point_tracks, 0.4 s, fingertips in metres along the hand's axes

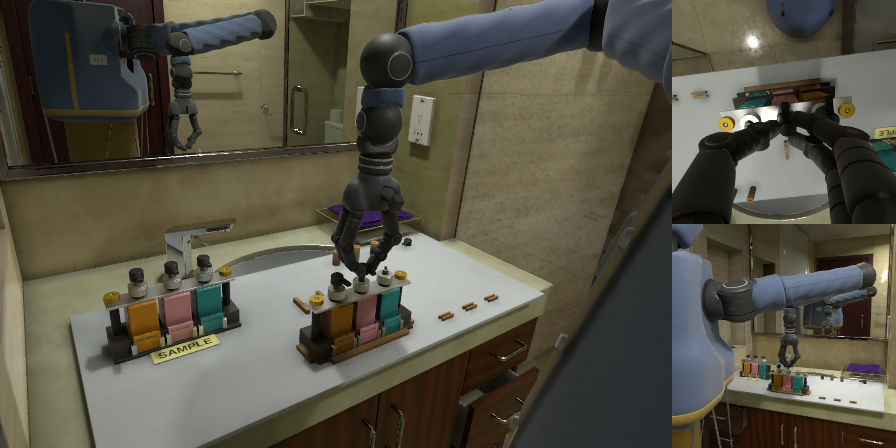R 56 73 830, -7 93 35, -91 8 -40, 10, tips 0 -15 175, 15 18 177, -15 16 177. Base. Camera 1348, 6 -93 -37
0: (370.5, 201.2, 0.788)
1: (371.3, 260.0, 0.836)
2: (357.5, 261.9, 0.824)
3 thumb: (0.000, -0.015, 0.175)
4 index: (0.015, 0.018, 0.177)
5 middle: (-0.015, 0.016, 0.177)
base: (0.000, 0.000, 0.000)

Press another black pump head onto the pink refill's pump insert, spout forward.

0: (370.0, 207.6, 0.793)
1: (368.6, 266.0, 0.839)
2: (359.4, 267.3, 0.831)
3 thumb: (0.000, 0.008, 0.164)
4 index: (0.015, -0.004, 0.168)
5 middle: (-0.015, -0.005, 0.168)
